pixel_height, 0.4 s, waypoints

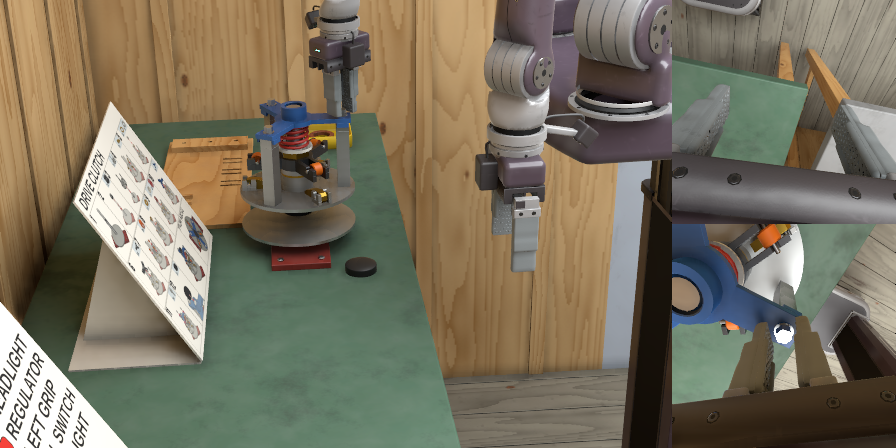R -10 614 1799, 0 100 0, 76 0 65, 23. L 198 606 1239, 0 100 0, 9 0 -100, 94. Base. Camera 856, -1 42 91, 100 3 0

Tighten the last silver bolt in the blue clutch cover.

R341106241500507500477 L512242250 B500500500
